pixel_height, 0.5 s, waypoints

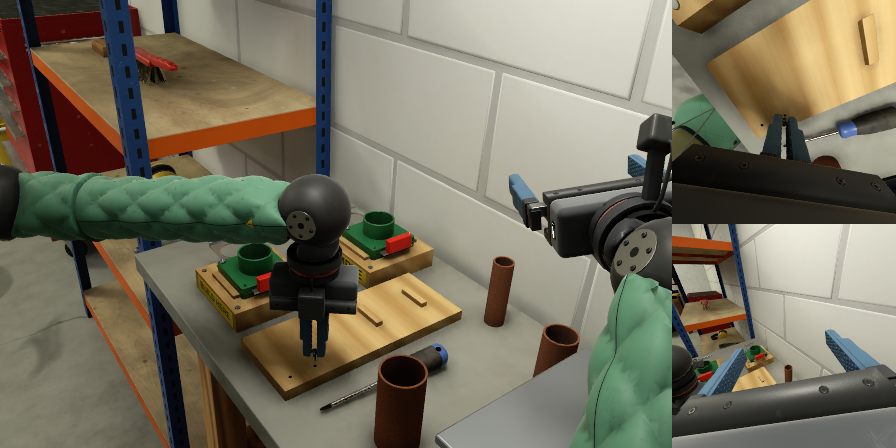R 250 252 571, 1 7 100, 98 -19 0, 110. L -21 547 656, 0 100 0, 100 0 -7, 8. Base. Camera 599, 1 48 88, 100 -2 0

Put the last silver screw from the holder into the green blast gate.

R576176347500500500500 L306289109500452500497 B500500500
